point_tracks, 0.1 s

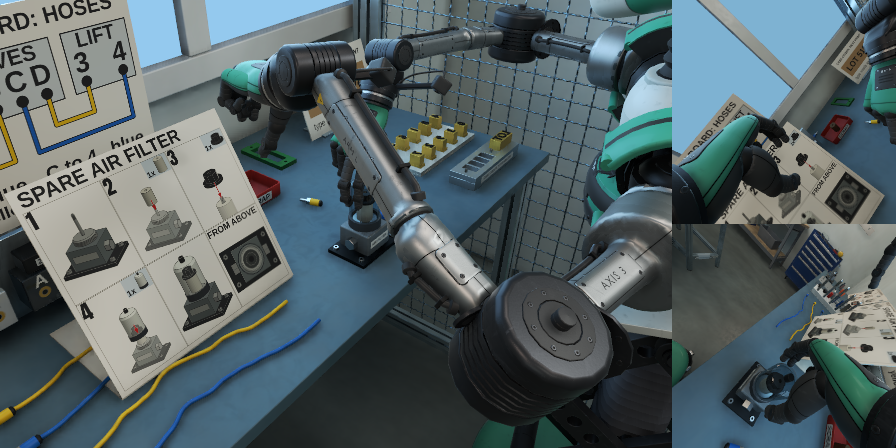R 50 -60 984, 1 81 58, -49 51 -71, 71, tips 15 4 125, 24 90 126, 6 89 126, -10 39 64, -21 38 58. L -107 -126 782, -30 59 75, 39 79 -46, 50, tips 15 -14 125, 23 -79 126, 6 -79 125, -10 -40 66, -21 -39 59. Base. Camera 627, -1 -83 -56
0: (366.1, 122.3, 0.914)
1: (376.3, 175.1, 1.016)
2: (351.7, 200.2, 0.952)
3: (0.015, 0.004, 0.125)
4: (0.024, 0.090, 0.126)
5: (0.006, 0.089, 0.126)
6: (-0.010, 0.039, 0.064)
7: (-0.021, 0.038, 0.058)
10: (275.6, 57.4, 0.692)
11: (264.2, 148.1, 0.766)
12: (247.0, 110.4, 0.799)
13: (0.015, -0.014, 0.125)
14: (0.023, -0.079, 0.126)
15: (0.006, -0.079, 0.125)
16: (-0.010, -0.040, 0.066)
17: (-0.021, -0.039, 0.059)
base: (0.000, 0.000, 0.000)

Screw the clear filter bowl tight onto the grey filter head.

0: (366.0, 122.7, 0.914)
1: (363.7, 174.0, 1.020)
2: (365.0, 202.6, 0.946)
3: (0.016, 0.004, 0.124)
5: (0.006, 0.090, 0.126)
6: (-0.010, 0.040, 0.065)
7: (-0.021, 0.038, 0.059)
10: (275.1, 57.9, 0.692)
11: (263.9, 148.5, 0.766)
12: (246.7, 110.9, 0.799)
16: (-0.010, -0.040, 0.065)
17: (-0.022, -0.040, 0.059)
